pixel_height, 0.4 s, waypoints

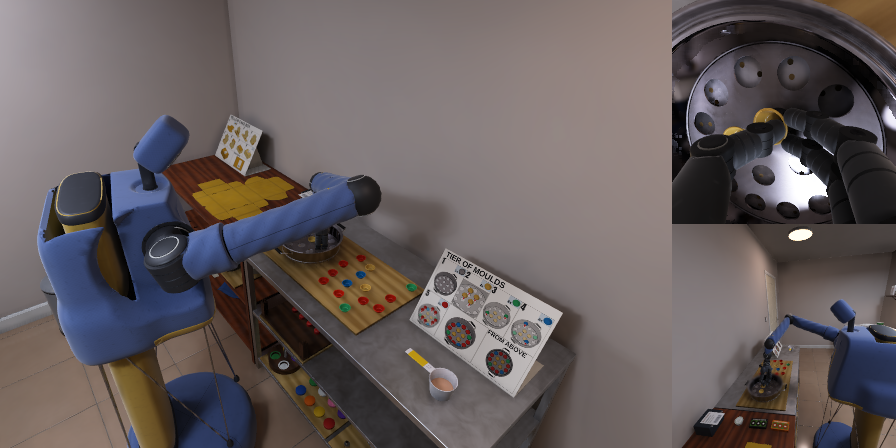R -45 1046 1535, -3 97 24, 12 24 -96, 0, tips 0 -10 177, 15 9 178, -15 8 177. Base. Camera 1093, 1 52 85, 100 -2 0

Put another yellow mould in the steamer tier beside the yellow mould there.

R319242047500500500504t500496500i500505500m500506500 B500500500
